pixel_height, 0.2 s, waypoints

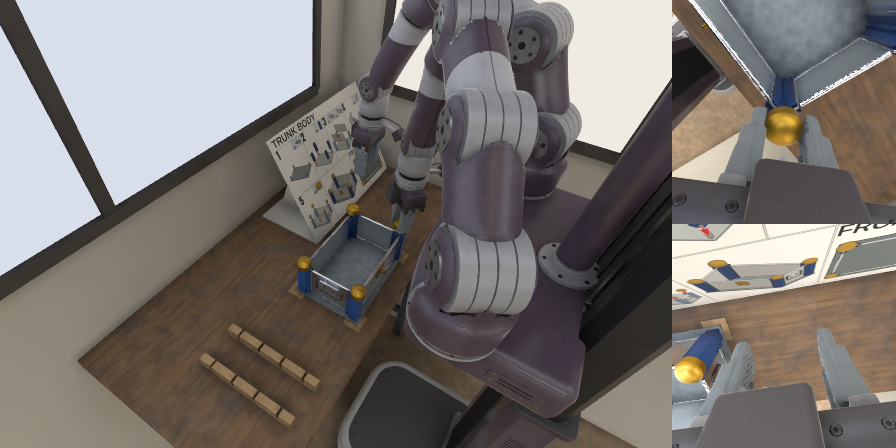R 112 605 852, 0 100 0, 52 0 85, 58. L 188 628 650, 0 100 0, -23 0 97, 32. Base. Camera 756, 3 70 71, 100 -5 0

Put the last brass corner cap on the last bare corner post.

R365163151 L402225116500500500490 B500500500
